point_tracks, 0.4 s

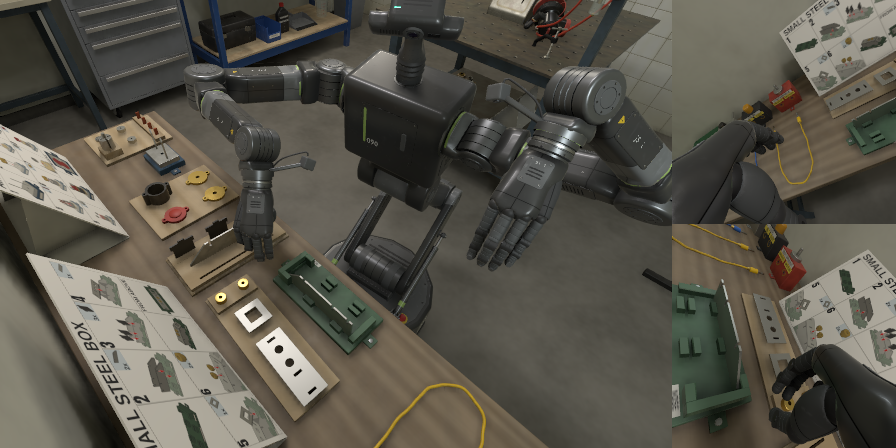R -150 54 813, -5 70 71, 1 71 -70, 14, tips 15 32 124, 24 61 125, 7 61 125, -10 41 66, -22 39 59. L 244 12 592, -4 66 75, 60 -58 55, 96, tips 15 12 123, 21 -106 124, 4 -106 125, -13 -107 122, -28 -104 102. Base. Camera 1598, 4 -66 -75
0: (260.6, 207.6, 0.728)
1: (266.5, 242.1, 0.825)
2: (264.5, 254.2, 0.801)
3: (0.015, 0.032, 0.124)
4: (0.024, 0.061, 0.125)
5: (0.007, 0.061, 0.125)
6: (-0.010, 0.041, 0.066)
7: (-0.022, 0.039, 0.059)
10: (521.6, 172.3, 0.502)
11: (503.0, 209.8, 0.624)
12: (475.4, 253.7, 0.560)
13: (0.015, 0.012, 0.123)
14: (0.021, -0.106, 0.124)
15: (0.004, -0.106, 0.125)
16: (-0.013, -0.107, 0.122)
17: (-0.028, -0.104, 0.102)
base: (0.000, 0.000, 0.000)

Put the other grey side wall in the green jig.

0: (226.7, 189.5, 0.760)
1: (233.6, 223.8, 0.859)
2: (238.9, 233.9, 0.839)
6: (-0.010, 0.041, 0.065)
7: (-0.021, 0.039, 0.060)
10: (521.4, 172.6, 0.502)
11: (502.9, 210.0, 0.624)
12: (475.3, 253.9, 0.560)
